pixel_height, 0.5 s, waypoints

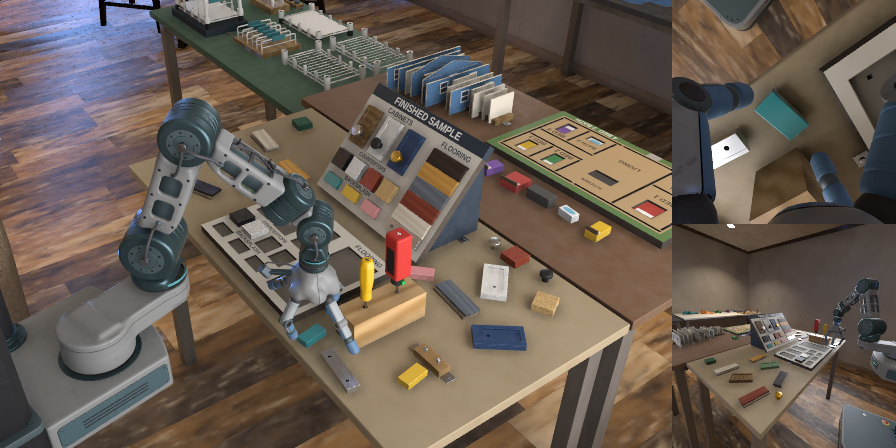R -65 1084 1177, -6 100 6, 71 0 70, 84, tips 0 -50 158, 124 0 139, 0 53 158, -124 0 138. Base. Camera 1137, -1 58 82, 100 1 0

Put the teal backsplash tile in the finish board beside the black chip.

R310320050500500500476t500512498i499500501m500485498r502500502
